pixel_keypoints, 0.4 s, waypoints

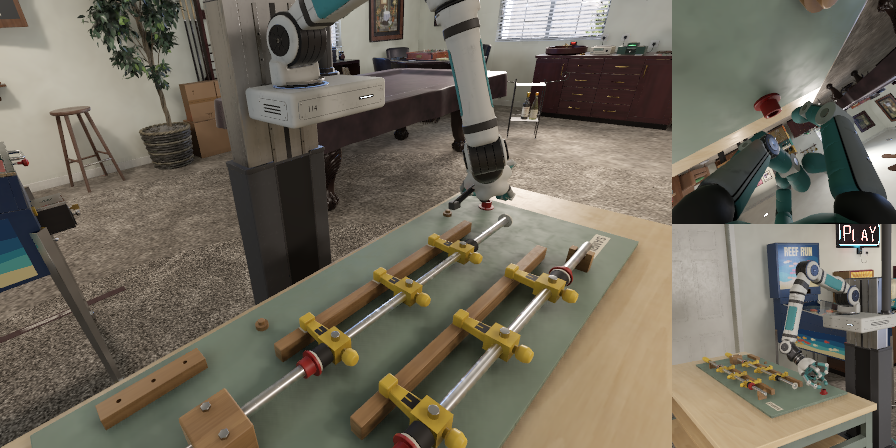R 394 -87 942, 40 20 90, 24 -96 10, 39, tips 0 28 99, 27 -8 147, 16 22 109, -16 22 108, -27 -8 147. Base. Camera 452, -6 -88 -47

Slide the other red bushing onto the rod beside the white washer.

R648440512647474511651445510t500500501i500500500m500500500r501499501l500499500 B500500500
